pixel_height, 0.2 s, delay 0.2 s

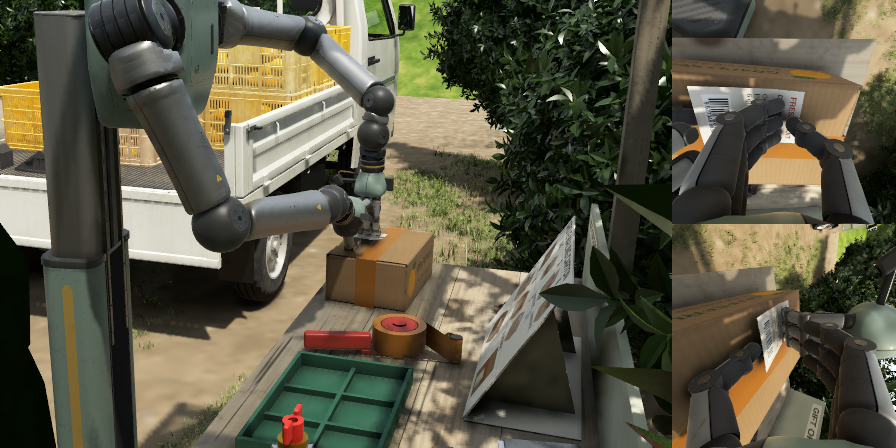R 69 524 1778, 29 46 84, 15 -89 43, 49, tips 0 -36 143, 23 30 147, 0 30 147, -23 29 147. L 100 550 1860, 1 100 3, 33 -3 94, 2, tips 0 11 145, 23 -8 146, 0 -9 146, -23 -9 146. Base. Camera 683, 1 28 96, 100 -3 0

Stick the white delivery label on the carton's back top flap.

R353228164499500500538t500476497i500514500m500513500r500513500 L369228128500500500504t500500501i500496502m500498502r500498501 B500500500
